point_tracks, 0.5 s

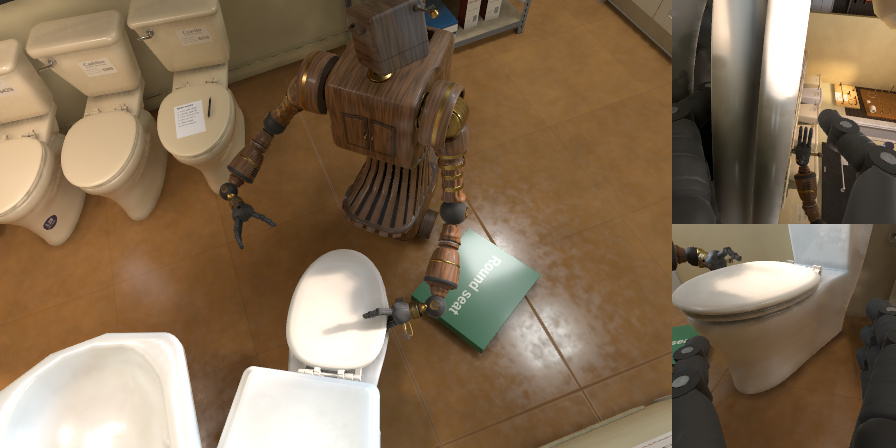R -315 37 1791, 55 73 -40, -83 51 -21, 126, tips 0 -75 145, 23 74 147, 0 74 147, -23 74 147. L 121 338 1625, -96 22 19, -28 -45 -85, 59, tips 0 39 145, 23 -37 147, 0 -38 147, -23 -38 146. Camera 2027, -12 -48 -87
0: (240.6, 210.4, 1.839)
1: (271.0, 222.9, 1.807)
2: (238.7, 242.1, 1.776)
3: (0.000, -0.075, 0.145)
4: (0.023, 0.074, 0.147)
5: (0.000, 0.074, 0.147)
6: (-0.023, 0.074, 0.147)
10: (402.2, 311.5, 1.602)
11: (366.7, 314.6, 1.591)
12: (371.4, 320.8, 1.658)
13: (0.000, 0.039, 0.145)
14: (0.023, -0.037, 0.147)
15: (0.000, -0.038, 0.147)
16: (-0.023, -0.038, 0.146)

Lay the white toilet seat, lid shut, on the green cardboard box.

0: (240.6, 210.3, 1.840)
1: (270.9, 222.8, 1.807)
2: (238.6, 242.0, 1.776)
10: (399.1, 311.4, 1.604)
11: (364.4, 314.2, 1.589)
12: (366.7, 319.6, 1.645)
13: (0.000, 0.040, 0.145)
14: (0.023, -0.033, 0.146)
15: (0.000, -0.032, 0.146)
16: (-0.023, -0.031, 0.146)
